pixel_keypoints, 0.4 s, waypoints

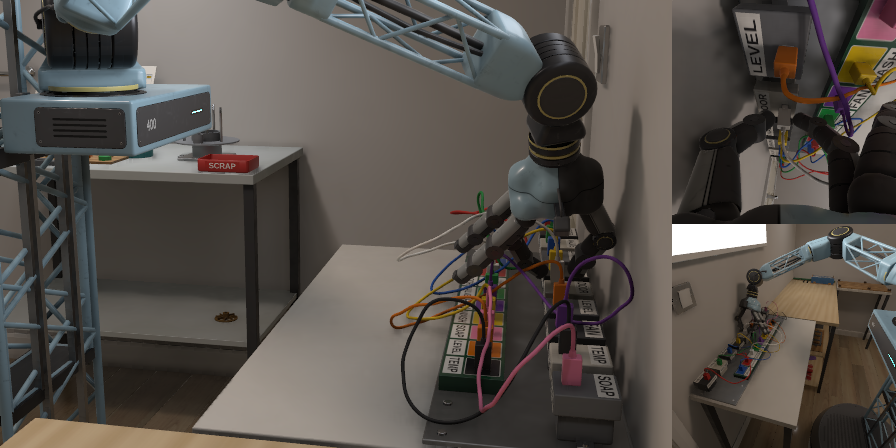R 292 52 1140, 18 77 61, -97 4 24, 24, tips 0 -24 176, 30 123 159, 0 22 178, -30 124 158. Base. Camera 394, 0 -97 -22

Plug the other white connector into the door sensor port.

R719447500739554500701556501t500499500i500503497m500500500r500501500 B500500500
